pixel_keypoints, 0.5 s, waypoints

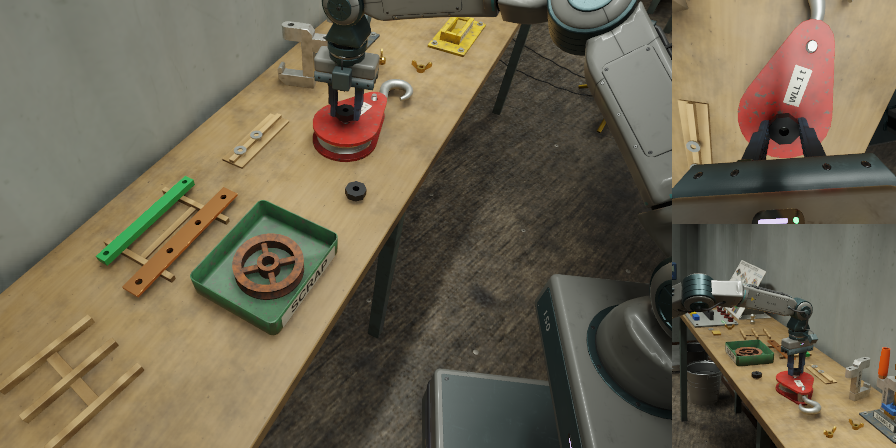R 19 -224 917, 0 63 78, 96 21 -16, 36. Camera 639, 1 -64 -77

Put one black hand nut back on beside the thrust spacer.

R510250501500324506517339494
